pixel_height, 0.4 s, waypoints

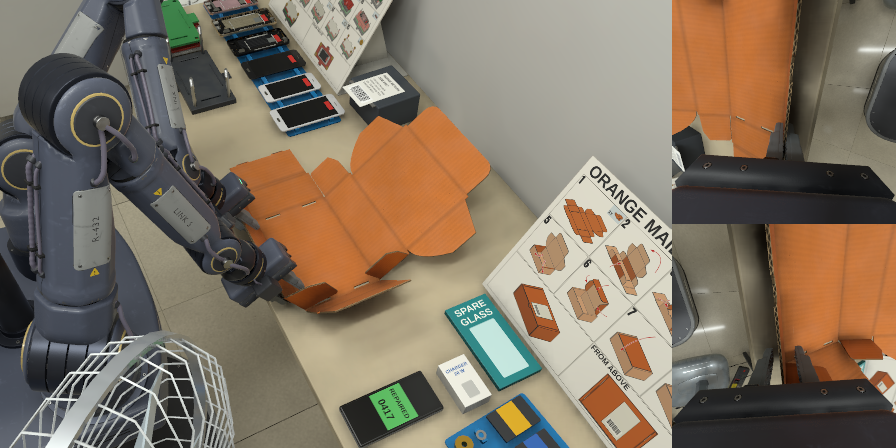R -54 944 657, 47 85 24, 75 -53 40, 30. L -131 941 800, 48 85 24, -75 53 -39, 3. Base. Camera 977, 2 76 65, 100 -3 0

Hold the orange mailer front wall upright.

R288289034500500500470 L250225035500500500497 B500500500
